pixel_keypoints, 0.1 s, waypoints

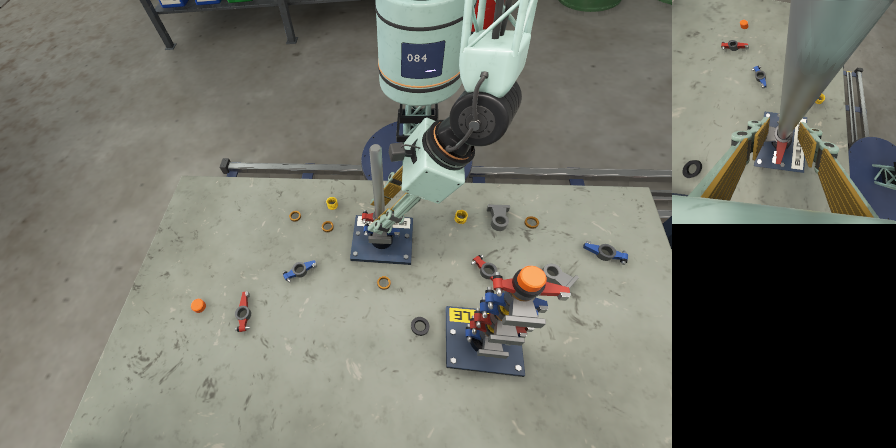R 100 -25 831, -37 43 82, 13 -85 51, 58. Camera 837, -14 -52 -84

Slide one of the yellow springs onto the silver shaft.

R573439495543503496545460496
